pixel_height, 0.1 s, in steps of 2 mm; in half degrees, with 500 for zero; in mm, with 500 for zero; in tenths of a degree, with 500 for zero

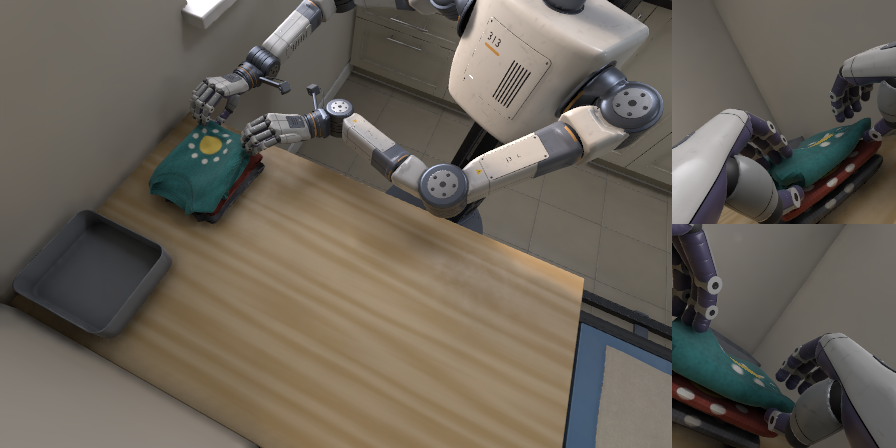R -266 682 626, -47 58 -66, -34 -81 -47, 30, tips 15 26 124, 21 72 125, 4 70 125, -13 71 122, -28 73 110. L -157 682 568, -77 60 -22, 52 79 32, 32, tips 15 -24 124, 21 -71 125, 4 -72 126, -13 -72 122, -28 -73 110. Base. Camera 1551, 6 89 46, 100 -7 0

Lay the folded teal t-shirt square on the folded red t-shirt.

R211121434500500500509t500493501i500501500m500503500r501502499l501502499 L252141434500500500506t500504500i500498500m500500500r501499500l501498499 B500500500
